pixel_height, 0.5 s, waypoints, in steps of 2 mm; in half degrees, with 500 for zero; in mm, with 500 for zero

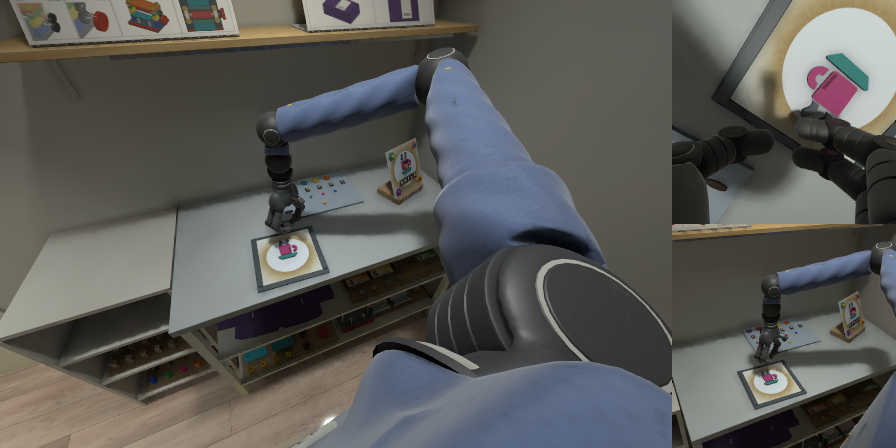R -174 636 655, -2 100 -4, -62 -4 -78, 17, tips 0 -21 159, 15 19 160, -15 19 160. Camera 1493, 0 69 72, 100 0 0

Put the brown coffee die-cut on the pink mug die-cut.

R287211428502430500500t500500500i500500500m500499500
